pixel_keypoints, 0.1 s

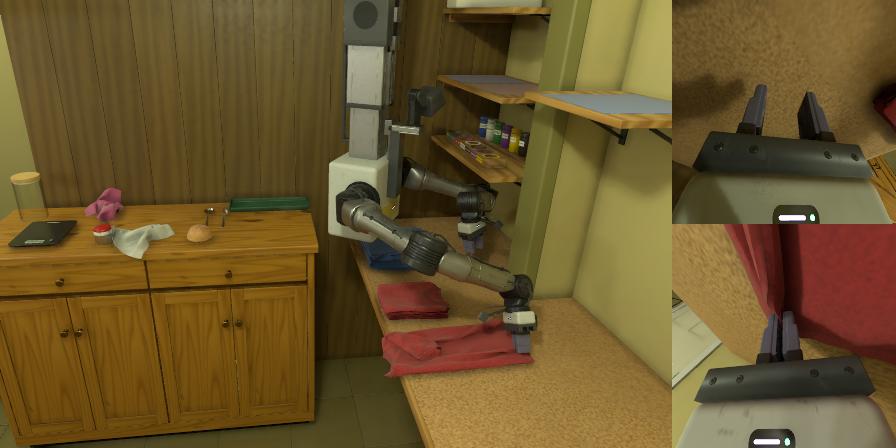R 529 354 1406, 6 99 -15, -12 15 98, 4. L 499 83 1789, 18 93 31, -77 33 -54, 40. Base. Camera 891, 2 -92 -39

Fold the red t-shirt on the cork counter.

R679619500687684496681682504 L633486500 B500500500
